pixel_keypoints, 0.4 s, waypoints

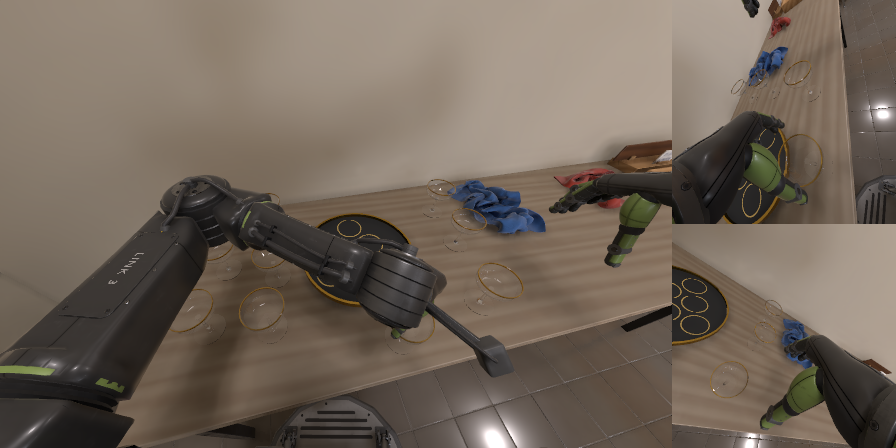R 416 11 379, 0 71 71, 0 -71 71, 96, tips 15 -12 123, 21 106 124, 4 106 125, -13 107 122, -28 104 102. L 144 156 416, 0 70 71, -70 51 -50, 96, tips 15 11 123, 23 -106 124, 6 -105 125, -10 -40 66, -22 -39 60. Base. Head 0 45. Camera 546, 0 -71 -71

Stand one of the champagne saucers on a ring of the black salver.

R818417499776553499722476499 L599576500561665500594598500t500501500i500500500m500500500r500500501l500500500 B500500500
